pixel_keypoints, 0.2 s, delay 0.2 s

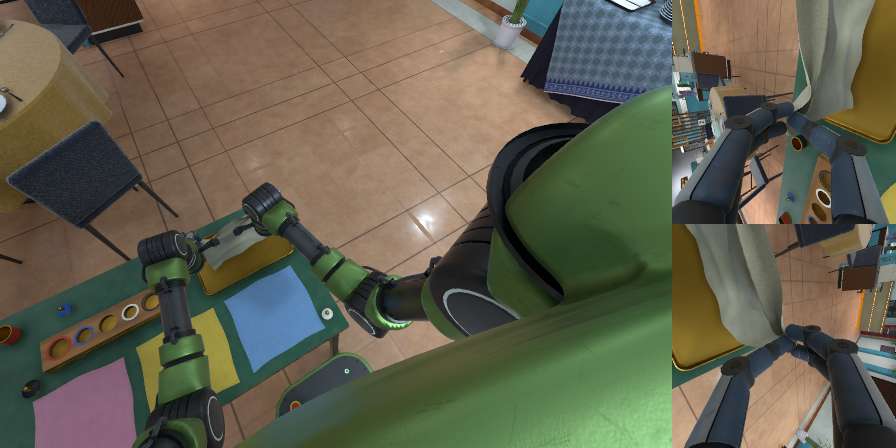R -257 -32 926, -49 -19 85, -34 -86 -39, 0, tips 0 1 144, 12 10 146, -12 14 143. L -412 50 879, -29 -30 91, 34 86 39, 0, tips 0 13 142, 12 2 145, -12 -3 142. Base. Head -32 60. Camera 1006, 0 -50 -87

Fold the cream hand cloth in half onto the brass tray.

R428495498t500520486i500480490m500491497 L353551497362529498358521498t500483492i500517490m500505498 B500500500 E501500
